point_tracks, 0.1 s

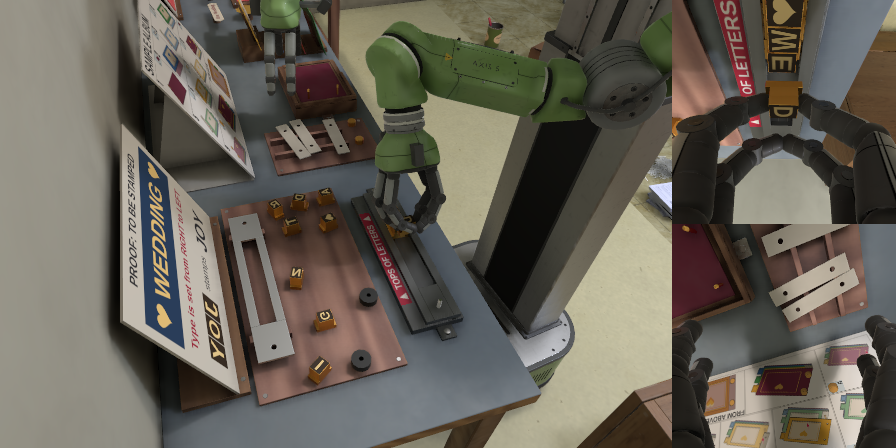R -99 -302 955, -1 69 73, -2 73 -69, 126, tips 18 -74 147, 18 74 147, -18 74 147, -18 -74 147. L 120 -1 785, 12 93 35, 96 -20 21, 17, tips 19 16 146, 18 -17 147, -18 -7 143, -18 5 143. Base. Camera 633, 1 -69 -72
0: (279.4, 4.0, 0.868)
1: (287.4, 48.4, 1.005)
2: (280.2, 86.9, 0.905)
3: (0.018, -0.074, 0.147)
4: (0.018, 0.074, 0.147)
5: (-0.018, 0.074, 0.147)
6: (-0.018, -0.074, 0.147)
10: (405.1, 148.0, 0.742)
11: (421.2, 219.9, 0.788)
12: (399.7, 224.6, 0.781)
13: (0.019, 0.016, 0.146)
14: (0.018, -0.017, 0.147)
15: (-0.018, -0.007, 0.143)
16: (-0.018, 0.005, 0.143)
base: (0.000, 0.000, 0.000)

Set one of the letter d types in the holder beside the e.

0: (279.5, 3.9, 0.868)
1: (287.4, 48.3, 1.005)
2: (280.3, 86.9, 0.905)
10: (403.1, 155.9, 0.754)
11: (414.6, 227.4, 0.798)
12: (402.2, 230.0, 0.794)
13: (0.019, 0.003, 0.141)
14: (0.018, 0.003, 0.138)
15: (-0.018, 0.001, 0.139)
16: (-0.018, -0.002, 0.139)
